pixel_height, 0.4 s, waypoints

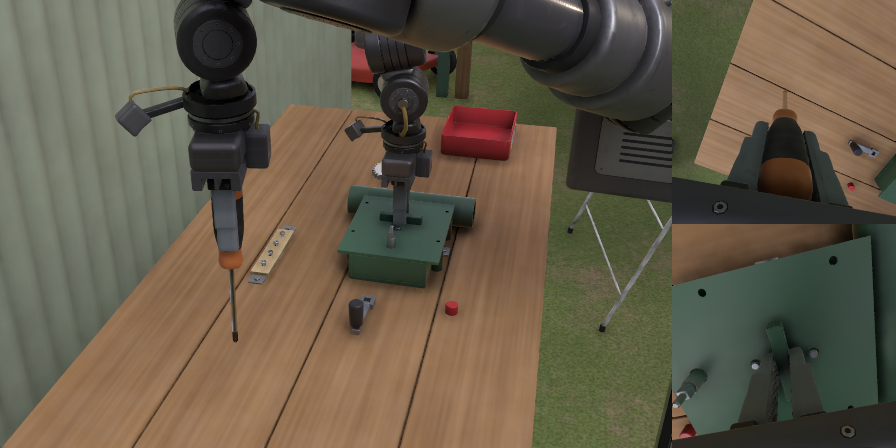R 100 655 1192, 0 100 0, 25 0 97, 12. L -114 428 748, 0 100 0, 3 0 100, 29. Base. Camera 721, -1 49 87, 100 1 0

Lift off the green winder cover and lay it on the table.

R399176131500500500488 L230228293500500500472 B500500500
